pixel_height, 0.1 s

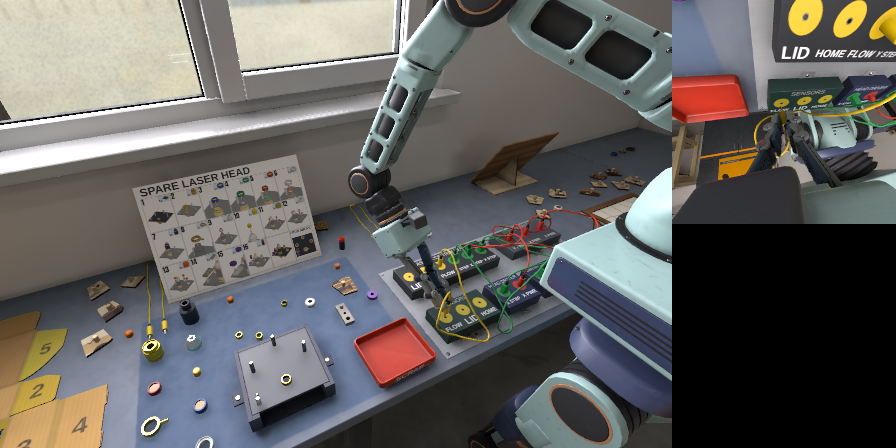R 191 511 466, 48 72 -49, 72 -1 69, 10. Base. Camera 587, -2 57 82, 100 4 0

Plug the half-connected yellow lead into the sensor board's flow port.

R440297074500500500490 B500500500
